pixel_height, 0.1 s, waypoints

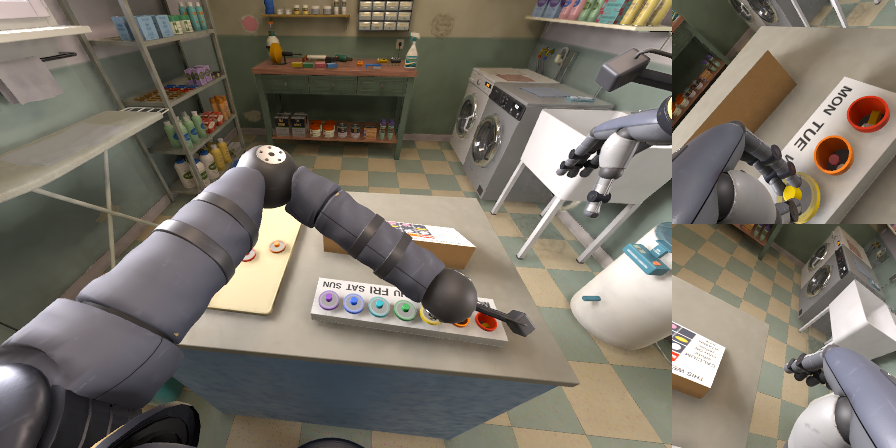R 385 218 327, 0 100 0, 34 0 94, 96, tips 15 -12 123, 21 106 124, 4 106 125, -13 107 122, -28 104 102. L 214 498 274, 0 100 0, -44 0 -90, 7, tips 14 -32 124, 24 -54 126, 6 -55 125, -10 -43 56, -22 -42 51. Base. Head 20 42. Camera 558, 0 67 74, 100 0 0

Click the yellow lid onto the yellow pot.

R578186339 L434307063500500500493t500499500i499500500m500500499r500500500l501500500 B499500500 E497500
